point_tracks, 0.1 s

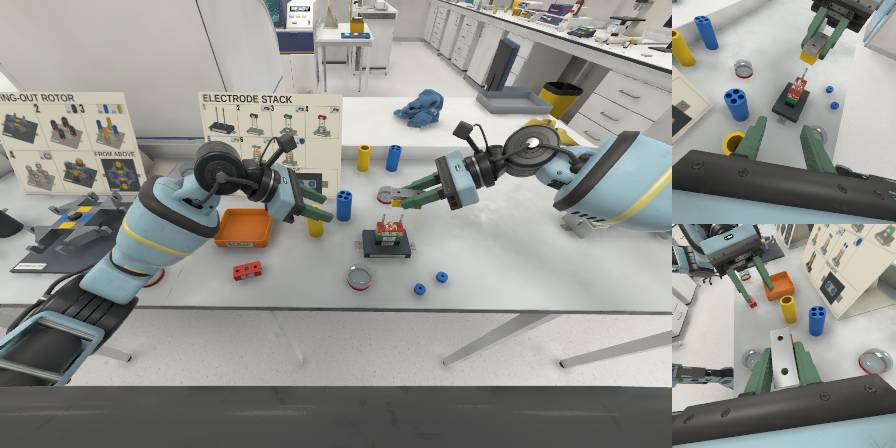R 152 -57 480, -81 30 50, 13 -75 65, 29. L -27 -35 481, 75 26 61, 28 72 -64, 48. Base. Head 0 49. Camera 499, 0 -66 -75
0: (467.9, 173.3, 0.420)
1: (406.6, 204.1, 0.464)
2: (404.9, 188.8, 0.496)
10: (270.7, 186.5, 0.407)
11: (326.2, 217.6, 0.459)
12: (318.7, 196.3, 0.502)
base: (0.000, 0.000, 0.000)
head: (0.000, 0.849)

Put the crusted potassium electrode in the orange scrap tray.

0: (484.1, 177.7, 0.409)
1: (418.0, 198.8, 0.473)
2: (418.5, 192.7, 0.486)
10: (298.8, 178.7, 0.416)
11: (348.9, 215.3, 0.460)
12: (343.2, 193.8, 0.505)
